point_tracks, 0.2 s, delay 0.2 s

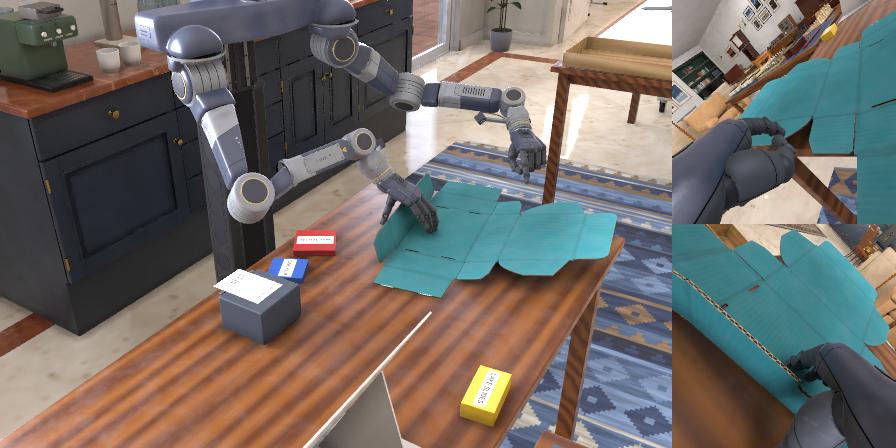R 176 -3 1728, 6 88 47, 96 8 -28, 96, tips 15 -14 122, 21 106 124, 5 116 123, -12 107 122, -28 103 103. L 494 -117 1844, 6 99 11, -8 -11 99, 0, tips 34 -80 95, 29 -112 120, 5 -40 68, -10 -37 65, -23 -36 63. Base. Camera 1596, -3 -88 -48
0: (405.8, 177.5, 1.672)
1: (383.4, 219.9, 1.744)
2: (429.6, 223.7, 1.712)
3: (0.015, -0.014, 0.122)
4: (0.021, 0.106, 0.124)
5: (0.005, 0.116, 0.123)
6: (-0.012, 0.107, 0.122)
7: (-0.028, 0.103, 0.103)
10: (521.3, 132.9, 1.830)
11: (521.2, 178.6, 1.854)
12: (523.8, 178.9, 1.834)
13: (0.034, -0.080, 0.095)
14: (0.029, -0.112, 0.120)
15: (0.005, -0.040, 0.068)
16: (-0.010, -0.037, 0.065)
17: (-0.023, -0.036, 0.063)
base: (0.000, 0.000, 0.000)

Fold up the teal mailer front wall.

0: (406.8, 182.8, 1.677)
1: (382.1, 223.4, 1.749)
2: (427.3, 229.6, 1.721)
3: (0.016, -0.010, 0.123)
4: (0.021, 0.105, 0.125)
5: (0.004, 0.095, 0.127)
7: (-0.028, 0.104, 0.102)
10: (522.9, 139.9, 1.832)
11: (523.3, 185.4, 1.855)
12: (526.1, 185.7, 1.835)
13: (0.033, -0.079, 0.094)
14: (0.029, -0.111, 0.121)
15: (0.005, -0.040, 0.065)
16: (-0.010, -0.037, 0.060)
17: (-0.021, -0.037, 0.055)
